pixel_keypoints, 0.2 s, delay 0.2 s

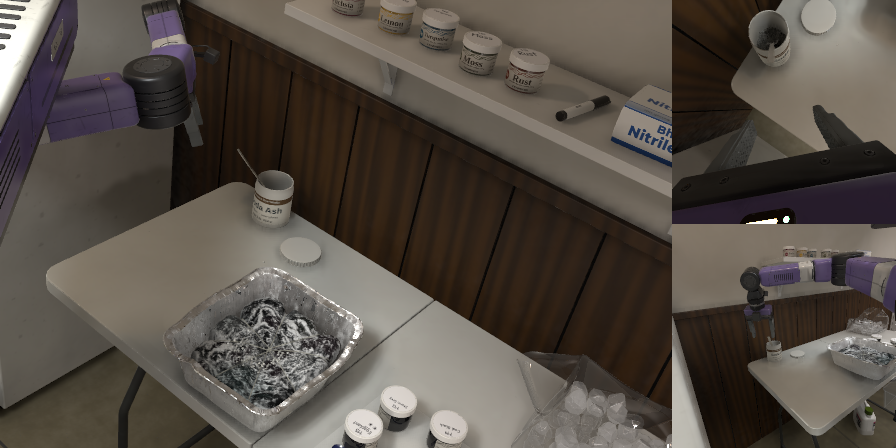R -306 -206 1818, 15 78 60, 13 59 -80, 80. Camera 1148, 15 -81 -57

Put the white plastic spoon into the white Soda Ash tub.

done
